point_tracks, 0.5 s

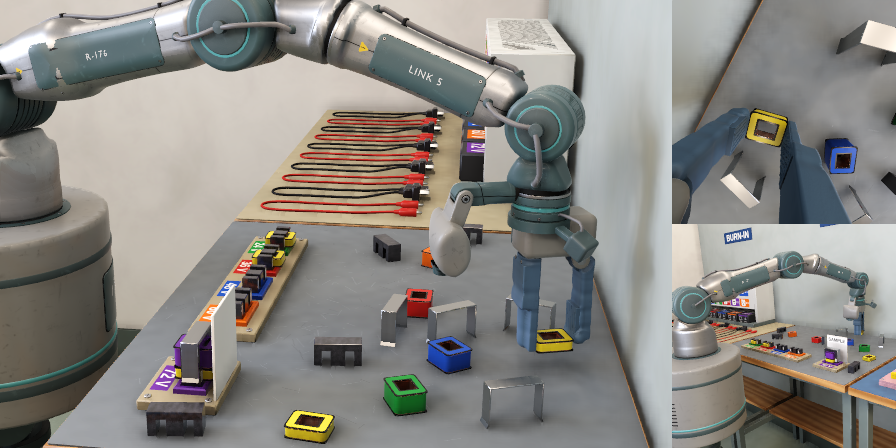R 225 129 1090, 0 96 29, -99 5 -16, 43. Camera 481, 0 -96 -29
0: (537.6, 235.8, 1.056)
1: (557.5, 333.5, 1.096)
2: (505.3, 337.4, 1.085)

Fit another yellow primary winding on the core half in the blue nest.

0: (448.1, 191.1, 1.099)
1: (468.3, 287.7, 1.135)
2: (421.1, 289.1, 1.131)
